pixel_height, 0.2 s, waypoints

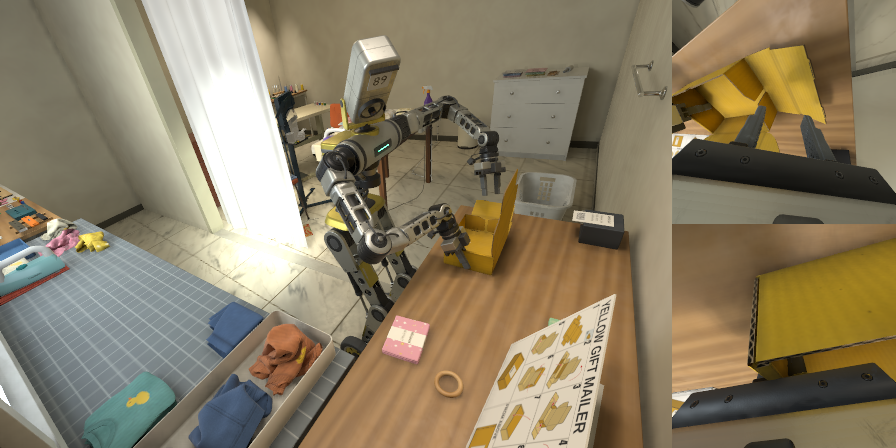R 345 752 864, 39 88 -28, 58 0 81, 10. L 531 642 1151, -3 91 -42, 94 17 30, 50. Base. Camera 773, -8 52 85, 99 15 0

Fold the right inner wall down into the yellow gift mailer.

R467264018498501497499 L494192108486465508500 B500500500
